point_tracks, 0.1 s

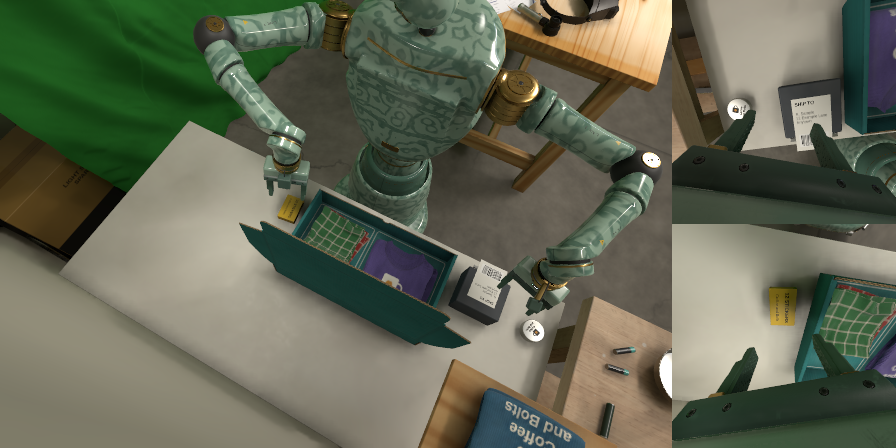R -135 -85 1058, -10 52 85, 99 15 3, 77. L 442 179 938, -10 52 85, -65 -68 34, 77. Base. Camera 1864, 2 -39 -92
0: (285.8, 163.6, 0.956)
1: (268.7, 189.4, 1.056)
2: (303.5, 194.6, 1.059)
10: (543.3, 276.9, 0.836)
11: (500.0, 281.8, 0.955)
12: (531.9, 311.3, 0.922)
base: (0.000, 0.000, 0.000)

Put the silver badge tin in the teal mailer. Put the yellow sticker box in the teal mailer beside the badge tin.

0: (285.1, 162.1, 0.969)
1: (268.2, 186.6, 1.071)
2: (302.1, 195.2, 1.068)
10: (557.2, 283.6, 0.841)
11: (510.8, 289.9, 0.956)
12: (546.2, 316.7, 0.928)
